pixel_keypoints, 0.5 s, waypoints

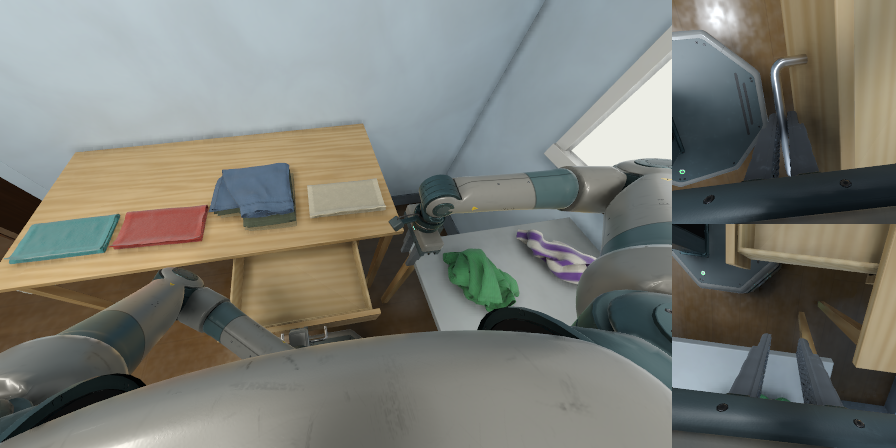R 218 95 677, 1 59 81, -13 -80 59, 34. L -98 379 726, -5 23 97, -16 -96 22, 11. Base. Head -9 57. Camera 1523, 0 -54 -84

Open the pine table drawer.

R582512498 L465689501467660504470687496 B500500500
